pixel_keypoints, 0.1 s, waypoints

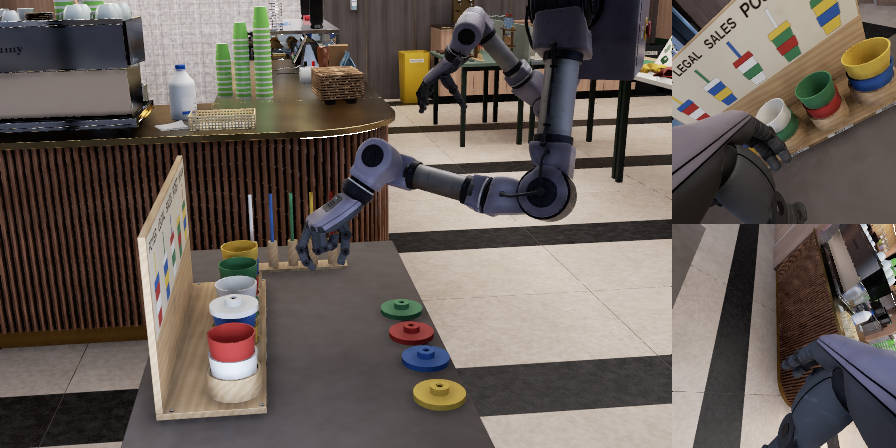R 287 -316 2102, 25 84 48, -86 -3 51, 96, tips 15 -12 123, 26 105 124, 5 106 125, -16 106 122, -40 102 103. L -20 71 1533, 2 95 30, 96 -10 25, 45, tips 15 -17 124, 23 -77 125, 5 -77 125, -11 -40 65, -27 -38 59. Base. Camera 670, -2 -95 -30

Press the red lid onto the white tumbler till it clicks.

R596261500625322500585325500 L503473496518559496489564497t500499501i500502500m500500500r500500502l500500502 B500500500
